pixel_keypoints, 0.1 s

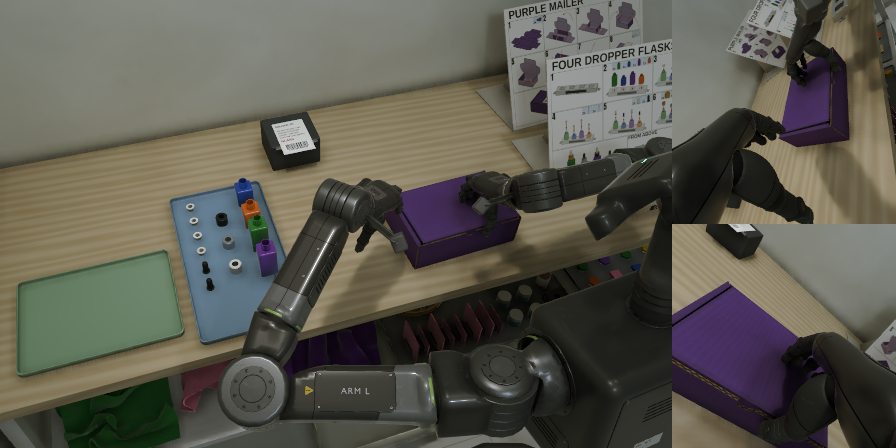R 292 -21 1327, -7 58 81, -37 -77 52, 78, tips 15 2 125, 21 93 125, 4 97 124, -12 89 122, -26 84 111. L 78 4 1180, -4 48 88, -63 67 -39, 94, tips 15 8 124, 21 -101 126, 4 -101 125, -13 -101 122, -28 -101 104. Base. Camera 1838, 2 -68 -73

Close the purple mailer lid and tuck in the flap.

R654427500655515493627455502t500491500i500508500m500507501r500512500l499513495 L548451500521534499560471501t500500500i500501500m500500500r500500500l500500500
